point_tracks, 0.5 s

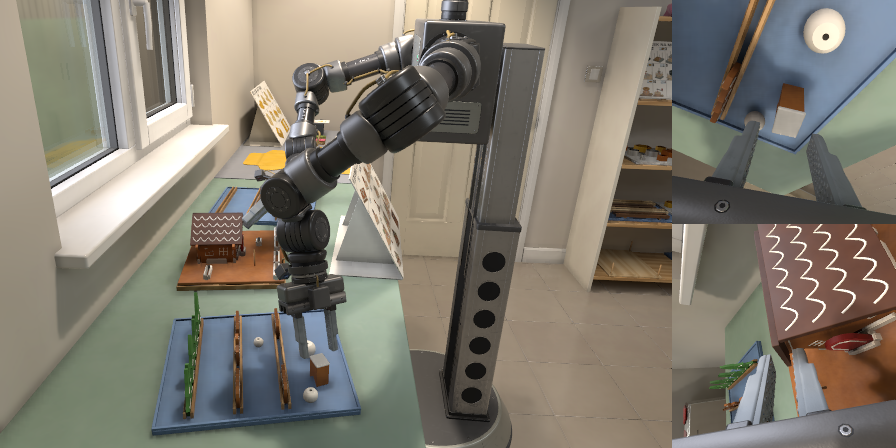R -227 -8 1341, -62 67 -41, -8 46 88, 18. L -31 218 920, 12 99 8, 90 -14 42, 45. Base. Camera 636, 3 -92 -38
0: (278.1, 190.2, 1.390)
1: (246.8, 216.6, 1.324)
2: (247.7, 223.4, 1.357)
10: (308.9, 279.7, 0.911)
11: (333.8, 341.6, 0.934)
12: (300.5, 350.5, 0.907)
base: (0.000, 0.000, 0.000)

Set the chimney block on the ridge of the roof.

0: (293.7, 151.9, 1.420)
1: (281.6, 182.2, 1.340)
2: (277.2, 191.2, 1.384)
10: (309.2, 278.7, 0.912)
11: (333.8, 340.8, 0.935)
12: (300.6, 349.5, 0.907)
